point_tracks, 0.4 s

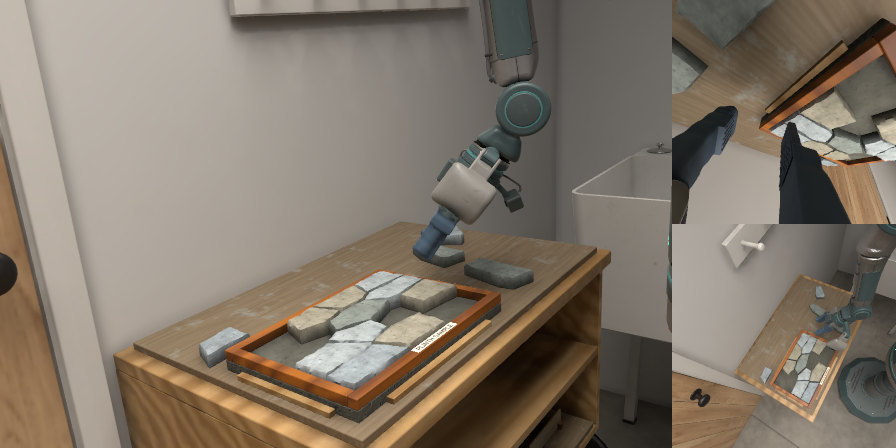R 138 36 959, -50 80 31, -27 20 -94, 57. Base. Camera 397, -9 -96 -27
0: (469.3, 182.3, 0.922)
1: (427.9, 241.1, 0.996)
2: (421.2, 252.8, 0.923)
base: (0.000, 0.000, 0.000)

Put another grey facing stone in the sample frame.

0: (461.4, 176.9, 0.997)
1: (442.6, 227.0, 1.093)
2: (413.9, 235.2, 1.043)
